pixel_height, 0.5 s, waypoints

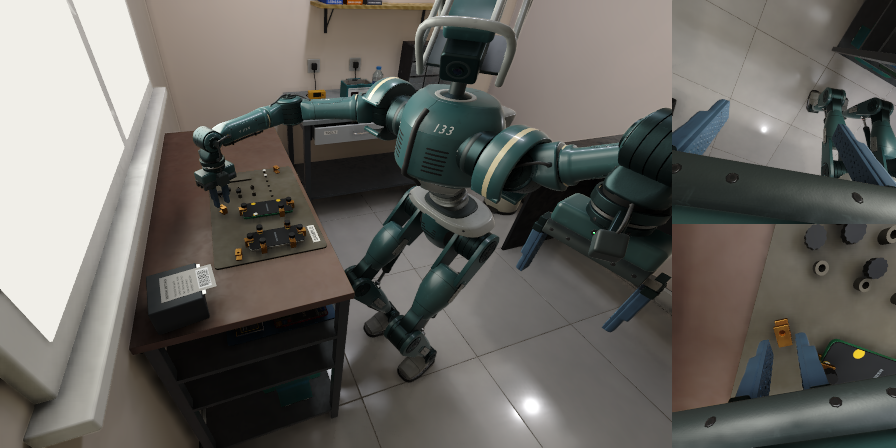R -342 596 847, 0 100 0, 63 0 78, 26. L 328 331 288, 0 100 0, -54 0 84, 110. Base. Camera 649, 2 62 78, 100 -4 0

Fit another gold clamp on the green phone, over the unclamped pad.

R222204037 B500500500
